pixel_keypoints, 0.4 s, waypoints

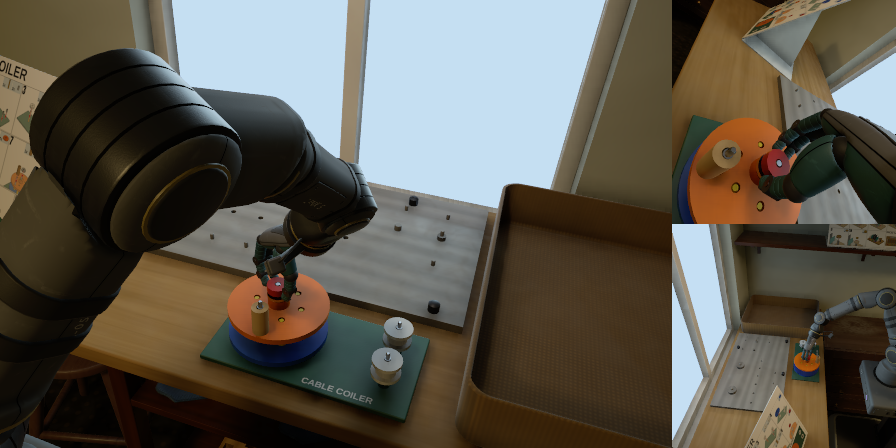R -78 82 777, -5 82 56, -60 -48 65, 27, tips 13 19 104, 20 59 105, 6 59 105. Base. Camera 613, 4 -82 -56

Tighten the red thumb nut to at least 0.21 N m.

R442479498452602503433580493t500507499i499496499m500496498 B500500500
